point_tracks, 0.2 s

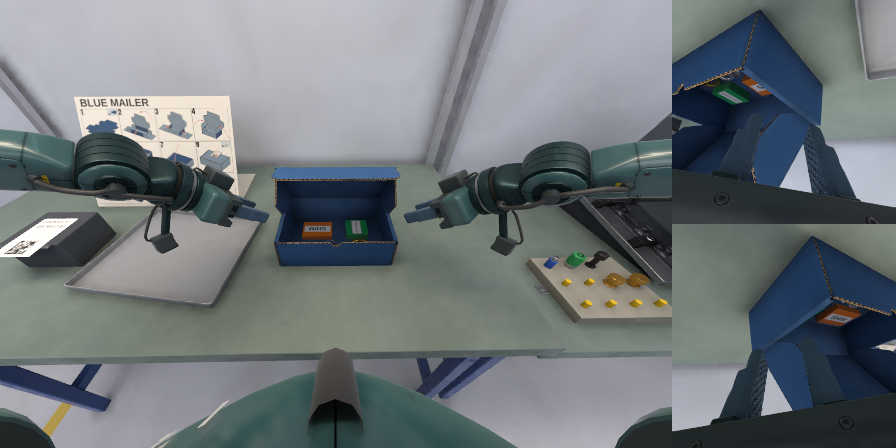R 164 -23 453, -50 18 85, -72 46 -52, 32. L -160 -26 441, 48 19 86, -72 -47 51, 39. Base. Head 0 41. Camera 407, 0 -75 -66
0: (477.5, 194.5, 0.351)
1: (422.6, 206.3, 0.466)
2: (408.9, 217.4, 0.439)
10: (191.3, 190.7, 0.339)
11: (246.3, 203.5, 0.456)
12: (262.2, 216.8, 0.427)
base: (0.000, 0.000, 0.000)
head: (-0.001, 0.720)

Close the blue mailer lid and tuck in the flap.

0: (486.1, 187.4, 0.358)
1: (426.6, 203.4, 0.469)
2: (416.1, 215.5, 0.438)
10: (182.9, 180.4, 0.337)
11: (242.6, 198.8, 0.452)
12: (255.2, 213.6, 0.420)
head: (-0.003, 0.720)
